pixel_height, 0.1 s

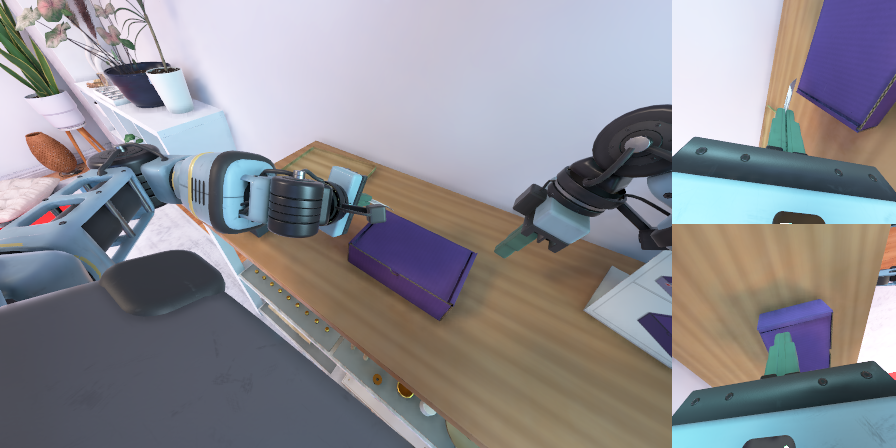R 296 312 242, -17 98 7, -62 -5 -78, 0. L 60 302 364, 54 50 67, -31 86 -40, 0. Base. Head 34 46. Camera 473, 0 72 70, 100 0 0

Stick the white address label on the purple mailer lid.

R504248160500500500501 L386211167500500500500 B500500500 E500500
